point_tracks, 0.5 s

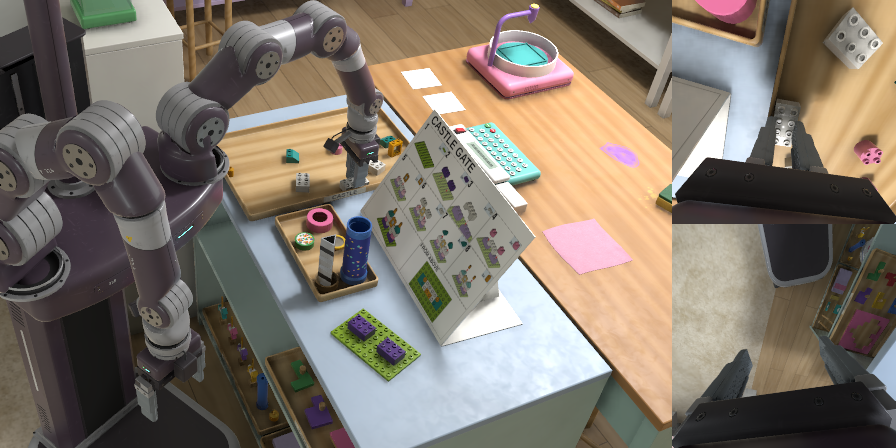R -269 277 1408, -8 73 68, 61 -50 61, 94. L 47 -112 2025, -8 73 68, -47 -63 62, 25. Base. Camera 1325, 7 -73 -68
0: (168.0, 344.6, 1.326)
1: (146.4, 412.7, 1.373)
2: (196.6, 369.6, 1.443)
10: (359.5, 135.7, 1.944)
11: (350.2, 170.6, 2.039)
12: (359.3, 181.7, 2.011)
base: (0.000, 0.000, 0.000)

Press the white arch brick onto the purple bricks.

0: (167.9, 344.5, 1.326)
1: (146.4, 412.6, 1.373)
2: (196.7, 369.6, 1.443)
10: (363.2, 111.1, 1.888)
11: (356.0, 151.3, 1.975)
12: (360.1, 156.3, 1.963)
